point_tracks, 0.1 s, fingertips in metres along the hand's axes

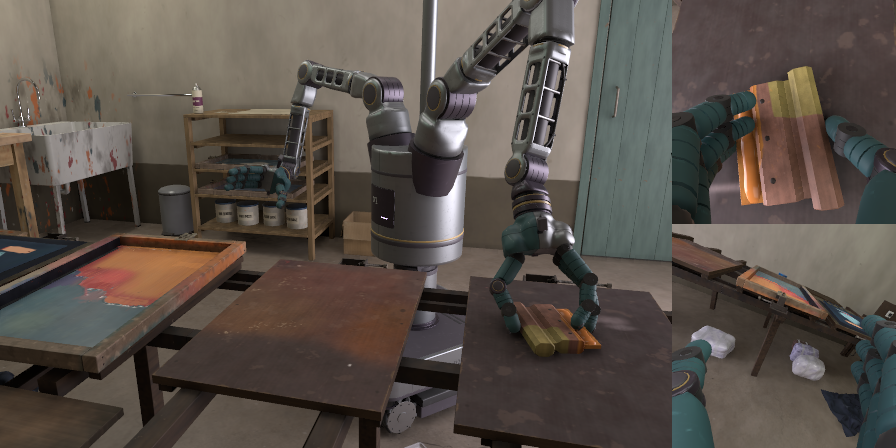R -327 -132 2154, -32 34 -89, -88 -44 15, 202, tips 0 -119 232, 37 116 235, 0 116 235, -37 116 235. L 448 200 1116, 0 93 -37, -97 9 22, 98, tips 0 73 232, 37 -49 234, 0 -54 234, -37 -83 234. Camera 548, -1 -96 -28
0: (267.4, 182.6, 2.261)
1: (278.3, 202.4, 2.138)
2: (231.3, 178.9, 2.171)
3 thumb: (0.000, -0.119, 0.232)
4 index: (0.037, 0.116, 0.235)
5 middle: (0.000, 0.116, 0.235)
6 ring: (-0.037, 0.116, 0.235)
10: (539.2, 263.5, 1.161)
11: (518.2, 319.4, 1.129)
12: (577.7, 316.4, 1.103)
13 thumb: (0.000, 0.073, 0.232)
14 index: (0.037, -0.049, 0.234)
15 middle: (0.000, -0.054, 0.234)
16 ring: (-0.037, -0.083, 0.234)

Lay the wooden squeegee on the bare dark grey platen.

0: (267.4, 182.7, 2.261)
1: (278.3, 202.4, 2.138)
2: (231.3, 178.9, 2.171)
10: (539.2, 263.6, 1.161)
11: (516.6, 319.6, 1.130)
12: (579.2, 316.5, 1.103)
13 thumb: (0.000, 0.076, 0.232)
14 index: (0.037, -0.052, 0.234)
15 middle: (0.000, -0.058, 0.234)
16 ring: (-0.037, -0.086, 0.234)
